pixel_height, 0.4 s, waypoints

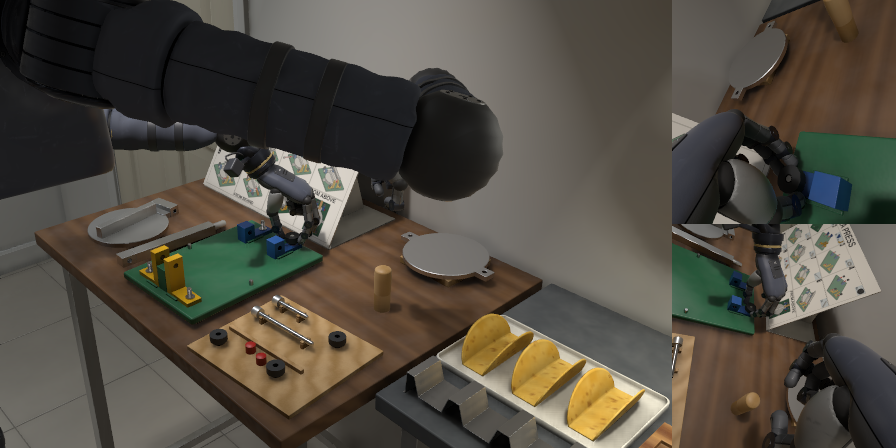R 76 478 1001, -1 100 0, -31 0 95, 14, tips 18 26 107, 18 67 108, 6 44 74, -10 40 66, -21 39 59. L -79 651 1227, 0 100 0, -100 0 7, 23, tips 15 -26 125, 24 -63 126, 7 -63 126, -10 -40 66, -22 -39 60. Base. Camera 699, 0 46 89, 100 0 0

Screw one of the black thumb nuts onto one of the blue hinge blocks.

R385202221500500500501t500500500i500500500m500500499r500500499l500500500 L292234047500500500481t502475492i498513496m499512495r500500497l501500497
